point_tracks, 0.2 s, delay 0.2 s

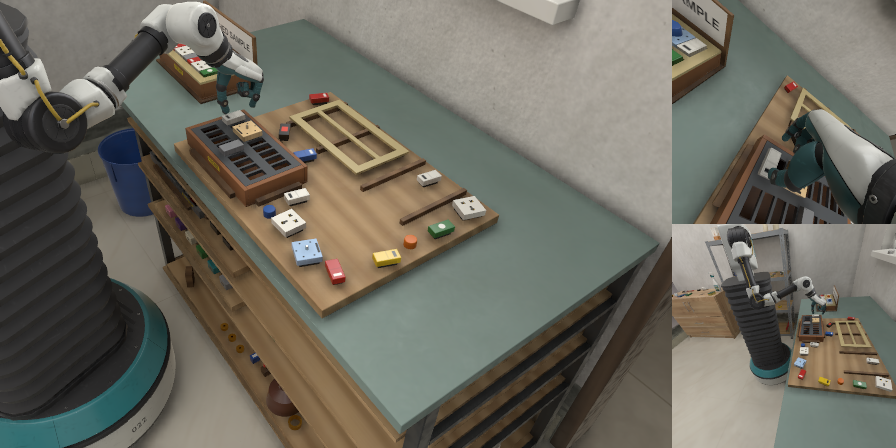R -206 -255 1226, -12 76 64, 80 -31 51, 31, tips 15 15 124, 15 78 125, 6 43 68, -10 42 60, -22 40 53. Base. Camera 743, 4 -74 -67
0: (239.5, 50.4, 1.148)
1: (228.1, 106.1, 1.213)
2: (249.2, 101.3, 1.239)
3: (0.015, 0.015, 0.124)
4: (0.015, 0.078, 0.125)
5: (0.006, 0.043, 0.068)
6: (-0.010, 0.042, 0.060)
7: (-0.022, 0.040, 0.053)
base: (0.000, 0.000, 0.000)

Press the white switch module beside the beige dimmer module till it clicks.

0: (242.7, 56.1, 1.161)
1: (235.3, 110.8, 1.231)
2: (256.3, 104.1, 1.254)
4: (0.015, 0.079, 0.125)
5: (0.006, 0.043, 0.074)
6: (-0.010, 0.040, 0.065)
7: (-0.021, 0.039, 0.059)
